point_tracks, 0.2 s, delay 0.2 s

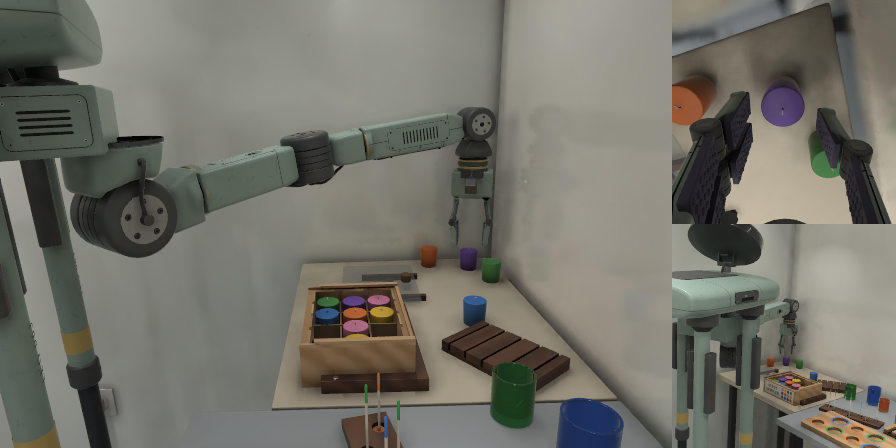R 300 26 1038, 4 96 26, 95 5 -31, 51. Base. Camera 386, -4 -96 -26
0: (471.1, 181.6, 1.007)
1: (452.6, 233.8, 1.049)
2: (485.7, 235.5, 1.027)
base: (0.000, 0.000, 0.000)

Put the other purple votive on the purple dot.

0: (470.4, 191.2, 1.014)
1: (456.5, 242.8, 1.053)
2: (480.6, 244.2, 1.037)
